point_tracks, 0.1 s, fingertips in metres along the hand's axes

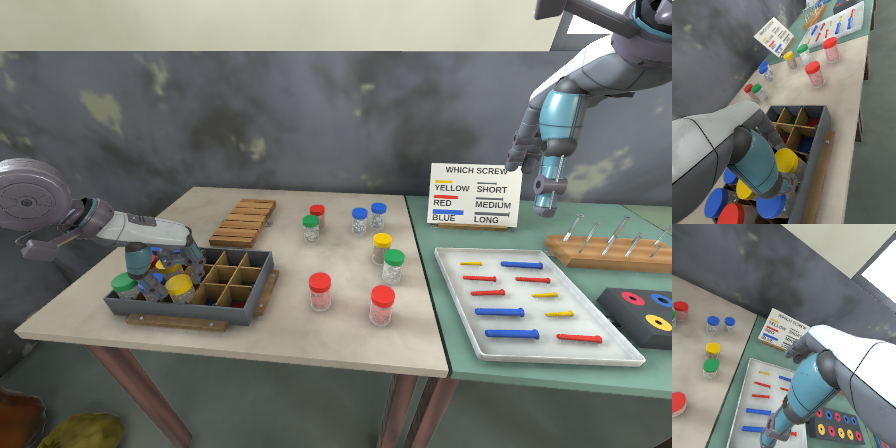R 269 -62 367, 0 84 55, 32 -52 79, 119, tips 21 -14 152, 30 130 154, 6 130 155. L -308 114 523, 0 84 55, -77 34 -54, 23, tips 21 -27 153, 23 -85 155, 9 -55 79. Camera 455, 0 -84 -55
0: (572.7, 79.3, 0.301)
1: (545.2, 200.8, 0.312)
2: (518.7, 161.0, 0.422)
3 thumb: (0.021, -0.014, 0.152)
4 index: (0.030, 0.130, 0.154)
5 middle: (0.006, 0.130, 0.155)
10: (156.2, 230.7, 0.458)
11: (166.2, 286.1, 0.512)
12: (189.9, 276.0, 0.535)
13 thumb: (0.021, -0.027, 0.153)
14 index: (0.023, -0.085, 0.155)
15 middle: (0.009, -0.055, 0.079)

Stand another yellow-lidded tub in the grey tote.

0: (572.5, 79.4, 0.301)
1: (545.1, 200.8, 0.312)
2: (518.7, 161.0, 0.422)
10: (156.4, 231.2, 0.459)
11: (170.3, 284.9, 0.516)
12: (186.4, 277.9, 0.532)
13 thumb: (0.021, -0.028, 0.153)
14 index: (0.023, -0.083, 0.154)
